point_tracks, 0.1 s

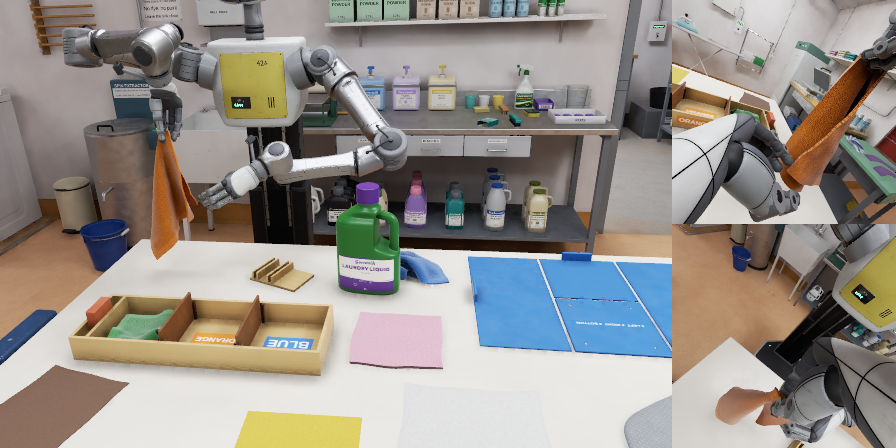R -455 -230 1467, -1 99 11, 7 -11 99, 0, tips 17 42 135, 18 57 136, 6 53 135, -11 51 131. L -366 -80 1577, -86 40 32, 15 -40 90, 32, tips 15 -27 134, 25 -74 135, 6 -75 135, -11 -75 131. Base. Camera 746, -4 -92 -40
0: (161.8, 90.0, 1.453)
1: (161.5, 136.1, 1.457)
2: (164.4, 136.4, 1.477)
3: (0.017, 0.042, 0.135)
4: (0.018, 0.057, 0.136)
5: (0.006, 0.053, 0.135)
6: (-0.011, 0.051, 0.131)
10: (240.0, 176.5, 1.538)
11: (209.5, 191.6, 1.600)
12: (203.0, 198.0, 1.553)
13: (0.015, -0.027, 0.134)
14: (0.025, -0.074, 0.135)
15: (0.006, -0.075, 0.135)
16: (-0.011, -0.075, 0.131)
base: (0.000, 0.000, 0.000)

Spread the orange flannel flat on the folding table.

0: (161.8, 89.9, 1.453)
1: (161.5, 136.1, 1.457)
2: (164.4, 136.4, 1.477)
3: (0.020, 0.068, 0.125)
4: (0.021, 0.040, 0.130)
5: (0.006, 0.048, 0.132)
10: (238.7, 177.7, 1.530)
11: (209.3, 193.2, 1.595)
12: (202.1, 199.6, 1.549)
13: (0.014, -0.027, 0.134)
14: (0.025, -0.075, 0.135)
